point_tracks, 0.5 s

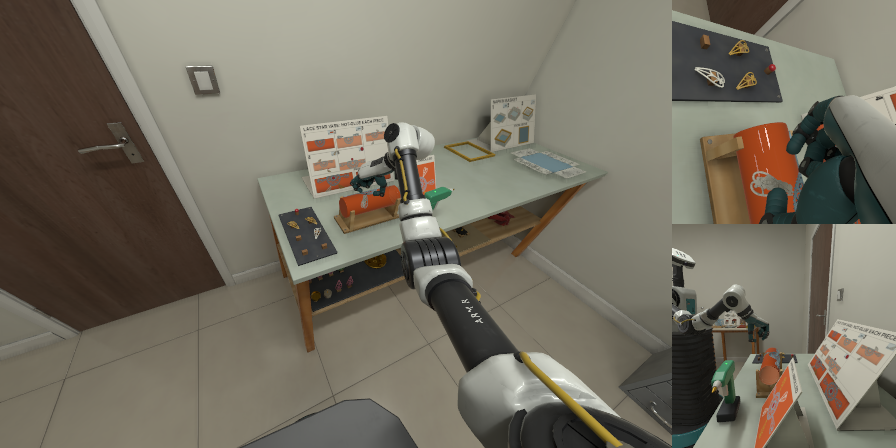R 105 -99 742, 1 63 78, -95 -24 21, 20, tips 17 23 107, 17 71 108, 6 43 74, -10 40 66, -22 39 59. Base. Camera 594, 3 -73 -68
0: (370.7, 162.7, 0.649)
1: (372.5, 194.4, 0.738)
2: (360.7, 191.9, 0.746)
3: (0.017, 0.023, 0.107)
4: (0.017, 0.071, 0.108)
5: (0.006, 0.043, 0.074)
6: (-0.010, 0.040, 0.066)
7: (-0.022, 0.039, 0.059)
base: (0.000, 0.000, 0.000)

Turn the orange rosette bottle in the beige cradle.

0: (370.8, 162.6, 0.644)
1: (372.6, 194.4, 0.734)
2: (360.8, 191.8, 0.742)
4: (0.016, 0.071, 0.108)
base: (0.016, -0.011, 0.008)
